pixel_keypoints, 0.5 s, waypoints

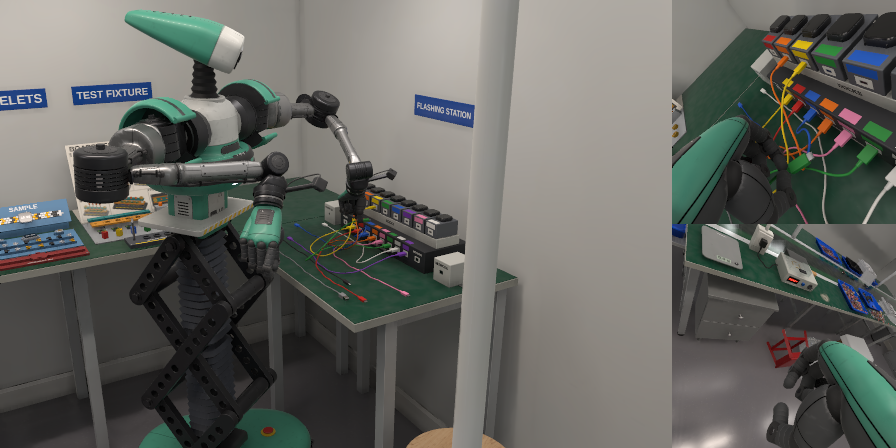R -128 104 1285, 0 95 32, -11 32 -94, 8, tips 18 30 107, 18 64 108, 6 44 74, -10 40 66, -21 39 60. L 69 -3 2002, 6 94 33, 22 32 -92, 0, tips 17 -40 106, 19 -53 108, 6 -44 66, -10 -42 58, -22 -41 53. Base. Camera 763, 0 -95 -32

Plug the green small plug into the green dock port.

R433491500437573498434580502t500500500i500500500m500500500l500500500 L525428540530483539525480541t503481488i504517488m500499499r500499499l500500499 B500500500
